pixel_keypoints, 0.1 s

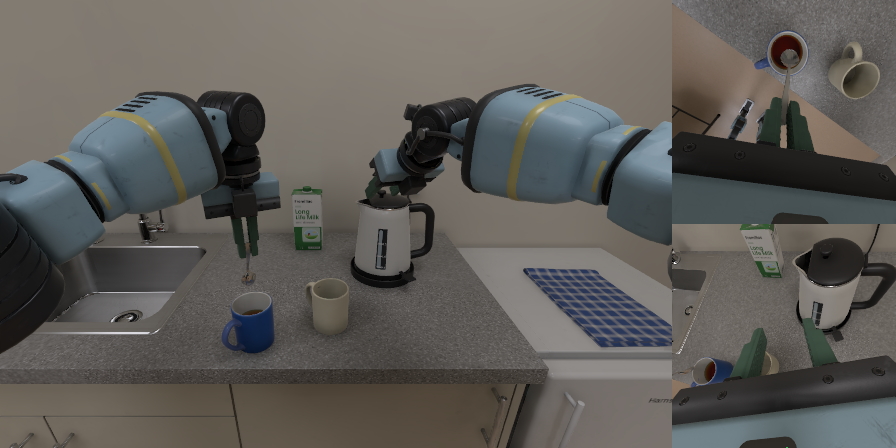R 92 -66 621, -28 32 90, 93 -13 34, 44. L -148 41 527, -1 90 44, 91 -17 37, 8. Camera 480, 0 -92 -39

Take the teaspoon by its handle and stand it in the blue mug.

L403437504418537501406540506
